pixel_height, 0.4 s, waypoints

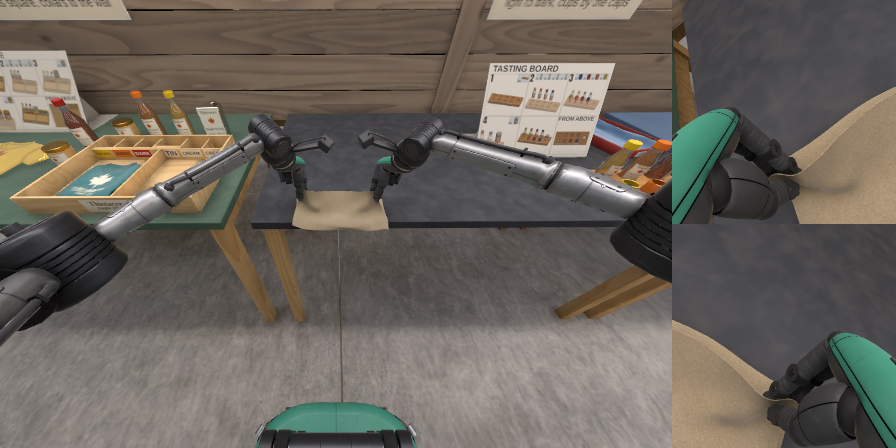R 111 397 481, -18 98 -12, 0 12 99, 0, tips 16 42 124, 25 49 125, 6 47 126, -10 43 56, -22 42 51. L -96 396 481, 5 99 -12, 0 -12 -99, 0, tips 15 -43 124, 24 -49 125, 6 -48 125, -10 -43 56, -22 -41 51. Base. Head 0 38. Camera 447, 0 73 68, 100 0 0

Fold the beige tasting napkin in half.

R374196032493501500500t504531485i493483492m498485490r500500500l500500500 L301197032493500500500t504469484i495517492m498515491r499501500l501500500 B500500500
